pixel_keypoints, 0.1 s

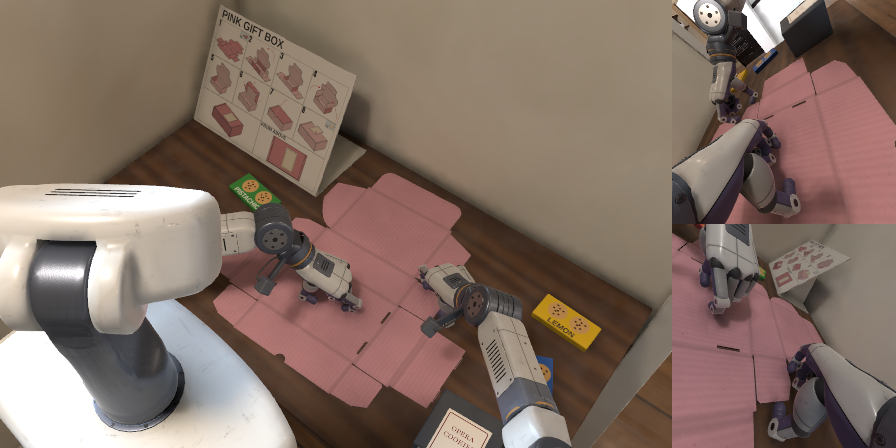R 188 152 1279, -6 48 88, -39 -82 42, 30, tips 16 16 107, 16 78 108, 6 44 74, -10 40 66, -21 39 60. L -12 160 1278, 1 61 80, -96 -22 18, 30, tips 16 -15 107, 16 -78 107, 6 -44 74, -10 -40 66, -21 -39 60. Base. Camera 1866, -1 -61 -79

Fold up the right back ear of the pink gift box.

R604576507597628507587598505t500500499i499500500m500499500r500500499l500499500 L492577511479623510506633509t498500501i499500502m500500500r500500501l500500500 B500500500
